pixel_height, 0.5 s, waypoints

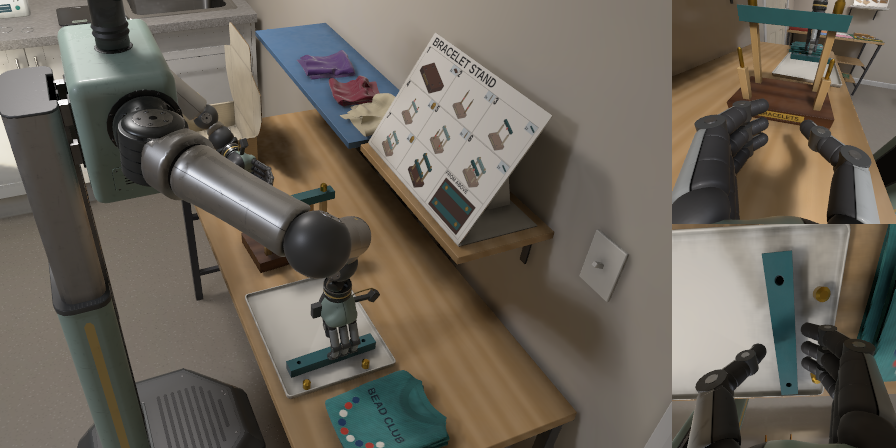R 35 1055 931, 0 100 0, 42 0 -91, 40, tips 0 -30 145, 23 28 147, 0 28 146, -23 28 147. L -184 1023 1459, 56 26 -79, -82 0 -58, 36, tips 0 28 144, 23 -26 147, 0 -26 146, -23 -26 146. Base. Camera 1113, 2 61 79, 100 -3 0

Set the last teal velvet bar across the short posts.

R334349029500500500501t500500500i500500500m500500500r500500500 L258190090t500501500i500500500m500500500r500500500
